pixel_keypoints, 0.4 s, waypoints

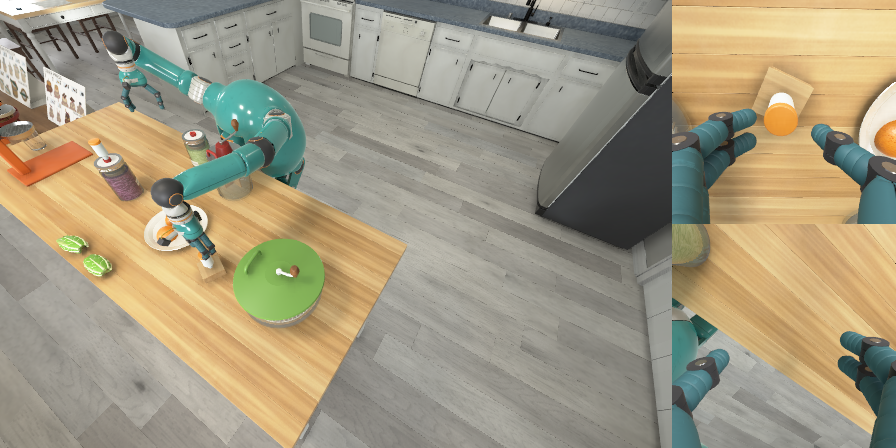R -790 -491 1168, -5 64 77, -98 11 -16, 95, tips 0 -57 146, 12 55 146, -12 55 146. L -414 75 852, -5 64 77, -83 -46 32, 47, tips 0 33 145, 12 -31 147, -12 -32 146. Base. Camera 854, 5 -64 -77

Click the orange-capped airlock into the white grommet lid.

R297279500t500500500i500501500 L354510533360536531376554528t500500500i500500499m500500500 B500500500
